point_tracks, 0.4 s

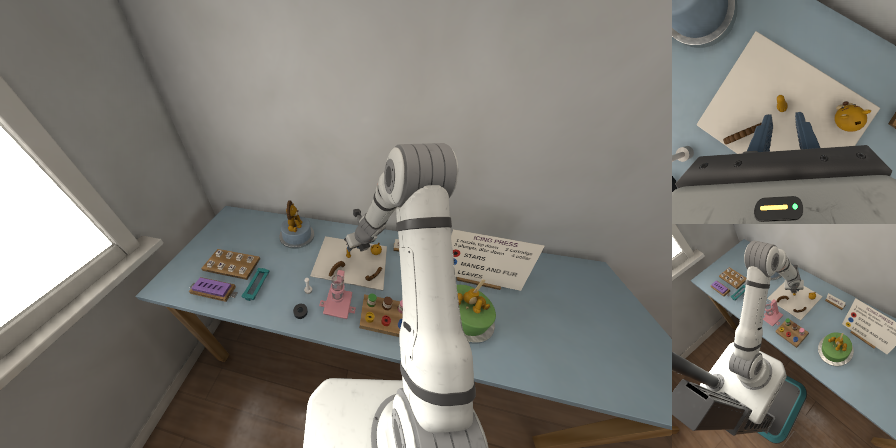R 74 96 927, -20 43 88, 91 -26 33, 31. Base. Camera 778, 0 -75 -66
0: (361.8, 235.0, 0.821)
1: (347.4, 247.9, 0.918)
2: (358.3, 244.3, 0.935)
base: (0.000, 0.000, 0.000)

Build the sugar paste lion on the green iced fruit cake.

0: (359.1, 233.9, 0.827)
1: (345.0, 246.7, 0.924)
2: (355.9, 243.2, 0.941)
